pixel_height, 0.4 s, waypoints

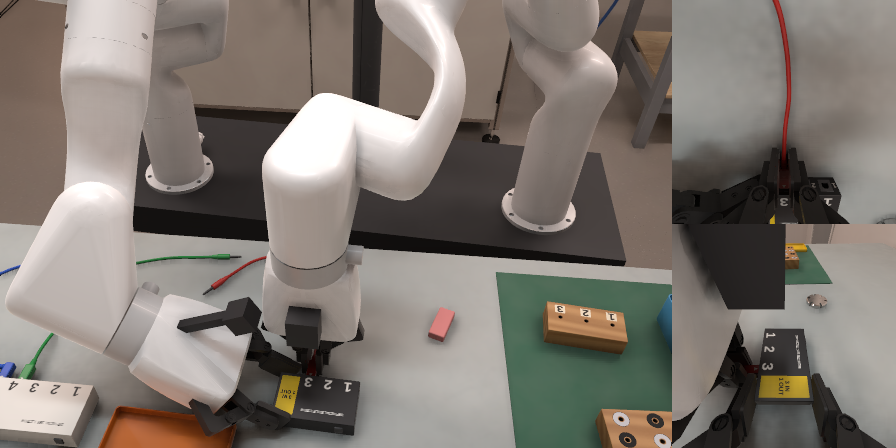R -71 592 379, 84 53 -12, -14 0 -99, 54. L -28 591 428, 0 100 1, 99 0 -14, 9. Camera 620, 0 68 74, 100 0 0

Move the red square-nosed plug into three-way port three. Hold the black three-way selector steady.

R272388028500500500515 L312350029500500499515
